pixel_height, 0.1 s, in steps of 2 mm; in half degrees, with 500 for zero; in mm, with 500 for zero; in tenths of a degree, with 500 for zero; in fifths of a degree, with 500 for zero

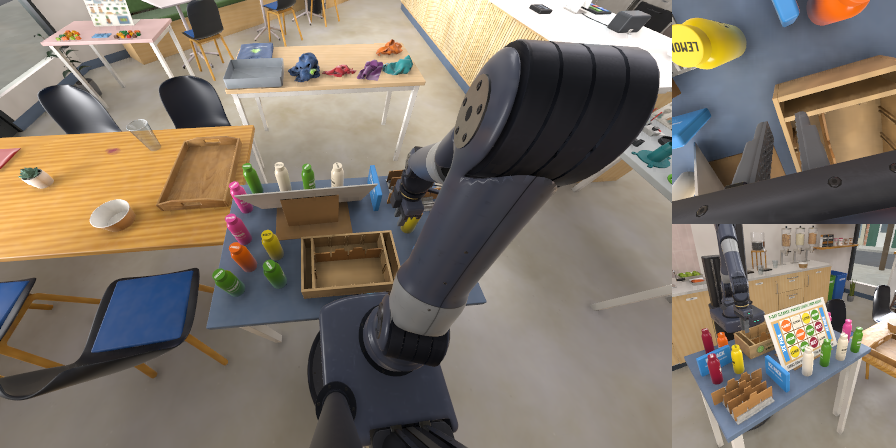R 199 580 395, -1 100 0, 10 0 -100, 24. Base. Head -6 57. Camera 1602, 0 84 54, 100 0 0

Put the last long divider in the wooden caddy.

R410209510500500499500 B500500500 E500500
